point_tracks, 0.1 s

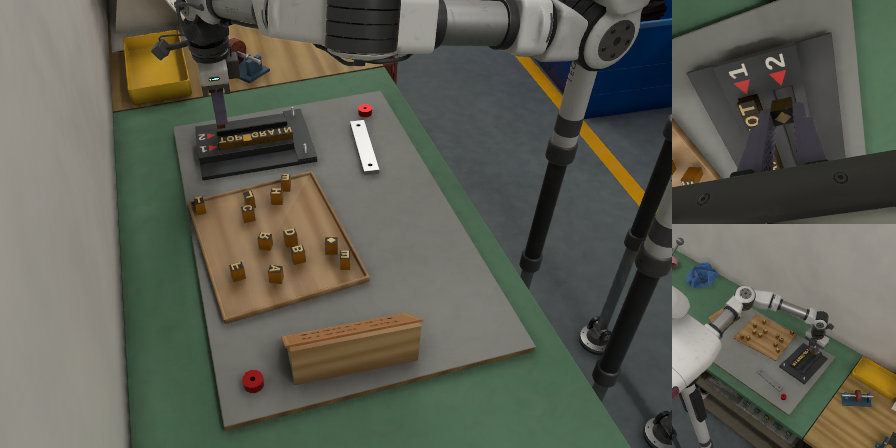R -212 -203 1233, 3 72 69, -20 -67 71, 18. Base. Camera 772, -3 -73 -68
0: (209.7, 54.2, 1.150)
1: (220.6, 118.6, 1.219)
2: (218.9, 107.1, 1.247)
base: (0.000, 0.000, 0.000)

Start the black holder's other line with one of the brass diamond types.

0: (210.3, 54.5, 1.151)
1: (220.7, 115.9, 1.227)
2: (219.7, 109.8, 1.241)
